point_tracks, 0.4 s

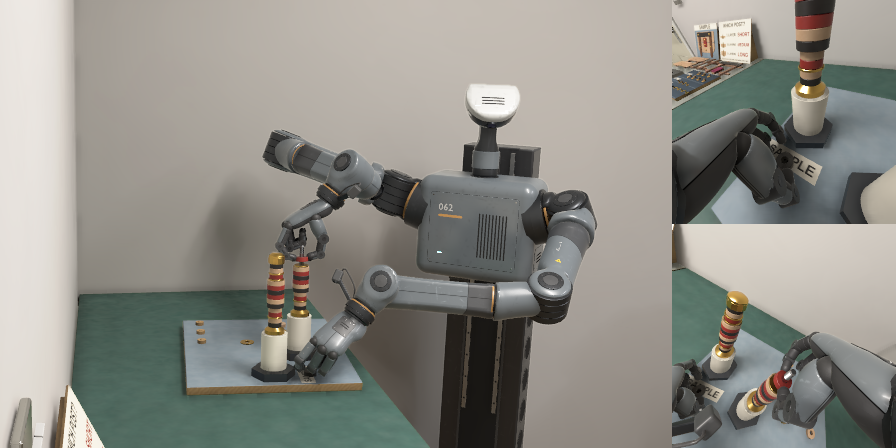R -74 79 1891, -2 100 8, -99 -1 -11, 10, tips 17 27 107, 26 64 109, 6 45 63, -14 43 57. L -52 290 1806, -42 80 43, 46 -22 86, 22, tips 17 -20 108, 26 -73 109, 6 -44 75, -13 -40 66. Camera 648, 4 -98 -18
0: (301.1, 203.5, 1.881)
1: (307.1, 260.4, 1.893)
2: (292.7, 260.3, 1.889)
3: (0.017, 0.027, 0.107)
4: (0.026, 0.064, 0.109)
5: (0.006, 0.045, 0.063)
6: (-0.014, 0.043, 0.057)
10: (334.3, 322.5, 1.754)
11: (314.4, 363.7, 1.824)
12: (304.1, 371.2, 1.787)
13: (0.017, -0.020, 0.108)
14: (0.026, -0.073, 0.109)
15: (0.006, -0.044, 0.075)
16: (-0.013, -0.040, 0.066)

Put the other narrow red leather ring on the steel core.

0: (300.9, 205.8, 1.882)
1: (304.5, 262.7, 1.893)
2: (295.0, 262.7, 1.890)
3: (0.017, 0.032, 0.105)
4: (0.025, 0.056, 0.105)
6: (-0.013, 0.042, 0.056)
10: (334.4, 322.7, 1.753)
11: (314.4, 363.8, 1.823)
12: (304.2, 371.4, 1.787)
14: (0.026, -0.072, 0.109)
15: (0.006, -0.044, 0.074)
